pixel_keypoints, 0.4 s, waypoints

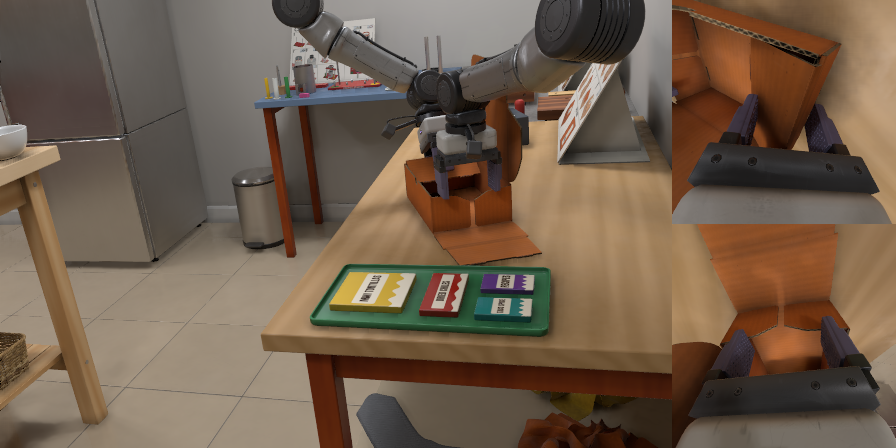R 239 -68 1205, 12 93 35, -98 16 -8, 83. L 221 -114 1409, 16 98 -14, -3 14 99, 60. Base. Camera 469, -12 -93 -35

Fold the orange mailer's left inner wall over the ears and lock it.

R628352502661442502603456501 L594344499601430500607420505 B500500500
